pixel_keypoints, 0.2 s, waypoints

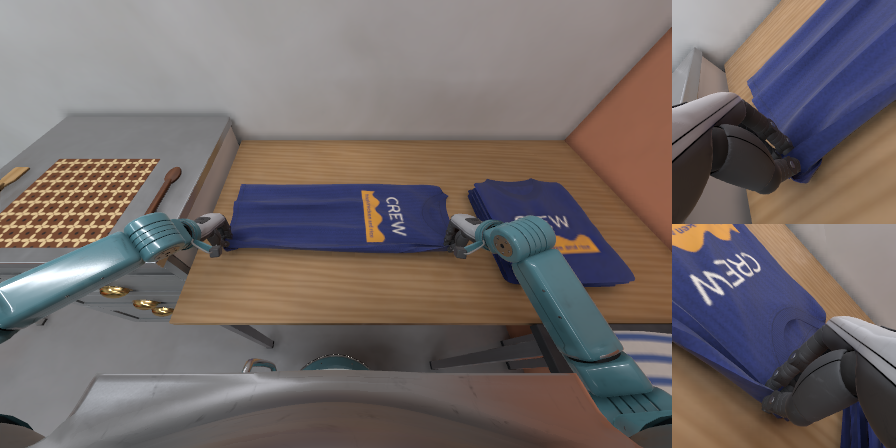R 310 54 613, 0 58 82, 1 -82 58, 1, tips 15 32 125, 21 48 125, 3 48 125. L -303 52 615, 0 58 81, 0 81 -58, 0, tips 17 -46 122, 21 -58 126, 3 -50 123. Base. Head 0 55. Camera 1361, 0 -57 -82

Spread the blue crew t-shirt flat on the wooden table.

R633494495613537500610530492t505539481i497475486m502488493 L368494493389537495390527495t503474486i499527487m502508496 B499500500
